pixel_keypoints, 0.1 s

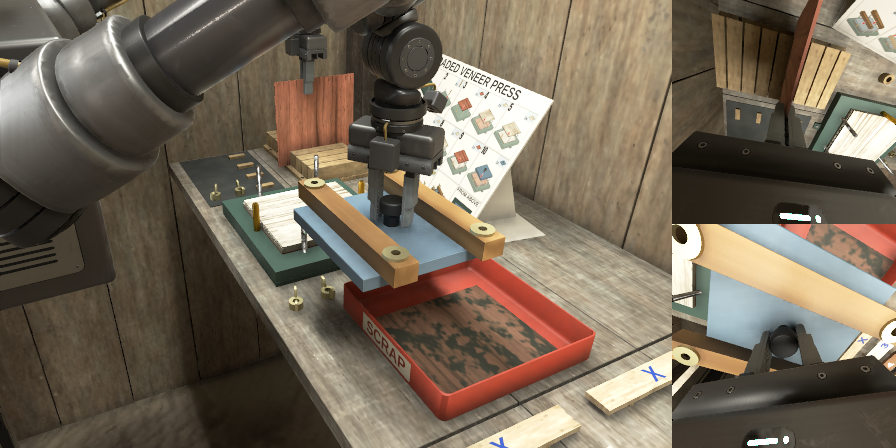R 74 -14 737, 0 88 48, 88 23 -41, 33. L -66 -310 1269, -1 89 46, 46 41 -79, 2. Base. Camera 488, 0 -88 -47

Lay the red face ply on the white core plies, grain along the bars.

R558349498547477489561482507 L470215500471297502468295498 B500500500
